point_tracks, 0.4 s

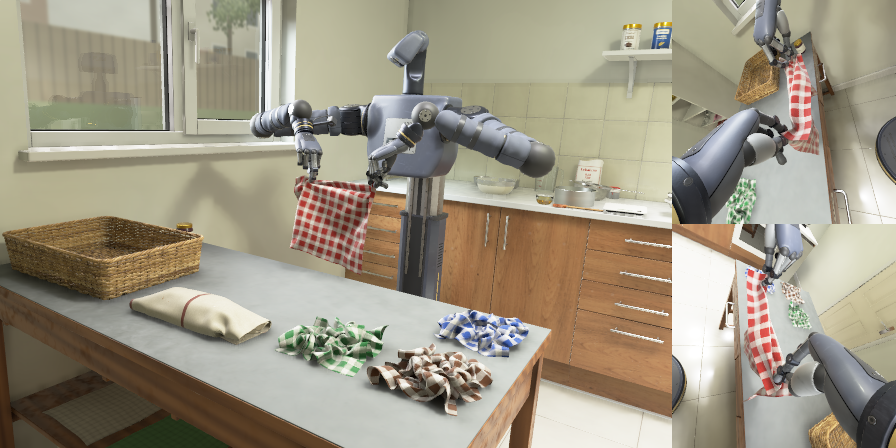R -71 -141 1542, -5 98 21, 34 21 -92, 0, tips 10 50 120, 21 38 121, 6 63 124, -10 42 56, -22 42 51. L 127 -105 1408, -4 98 20, 98 7 -16, 0, tips 18 -64 118, 24 -70 125, 5 -35 116, -10 -42 56, -22 -42 51. Base. Camera 463, 4 -98 -21
0: (313.2, 136.5, 1.517)
1: (310.6, 176.2, 1.551)
2: (312.6, 177.0, 1.532)
3: (0.010, 0.050, 0.120)
4: (0.021, 0.038, 0.121)
5: (0.006, 0.063, 0.124)
6: (-0.010, 0.042, 0.056)
7: (-0.022, 0.042, 0.051)
10: (383.4, 141.3, 1.384)
11: (384.4, 185.4, 1.406)
12: (377.2, 185.0, 1.409)
13: (0.018, -0.064, 0.118)
14: (0.024, -0.070, 0.125)
15: (0.005, -0.035, 0.116)
16: (-0.010, -0.042, 0.056)
17: (-0.022, -0.042, 0.051)
base: (0.000, 0.000, 0.000)

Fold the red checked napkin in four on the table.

0: (315.7, 138.1, 1.529)
1: (313.1, 177.4, 1.563)
2: (315.2, 178.3, 1.544)
3: (0.020, 0.074, 0.105)
4: (0.017, 0.030, 0.116)
5: (0.005, 0.048, 0.117)
6: (-0.010, 0.043, 0.056)
10: (385.9, 143.1, 1.396)
11: (386.8, 186.7, 1.419)
12: (379.7, 186.3, 1.422)
13: (0.021, -0.085, 0.104)
14: (0.022, -0.050, 0.119)
17: (-0.021, -0.041, 0.052)
